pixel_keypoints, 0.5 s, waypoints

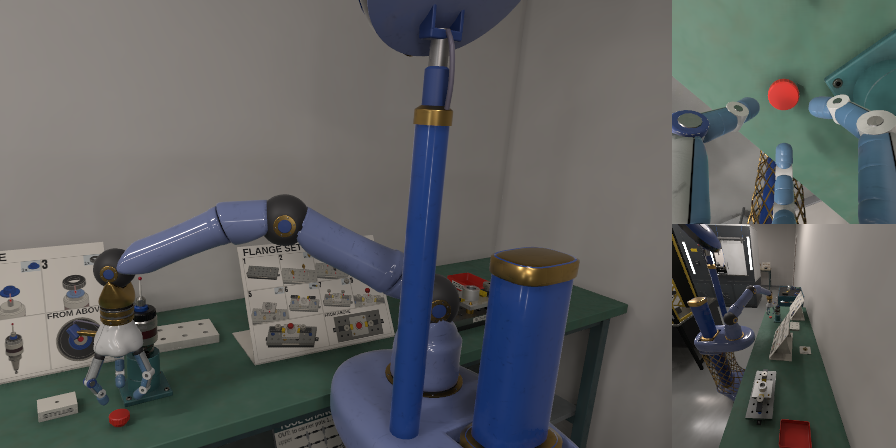R -422 326 987, -5 97 22, 59 -15 79, 52, tips 0 -34 147, 30 17 146, -29 17 146. Base. Camera 641, 5 -97 -23

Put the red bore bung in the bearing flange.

R281697513267789515298768510t500499500i500500501m501501500
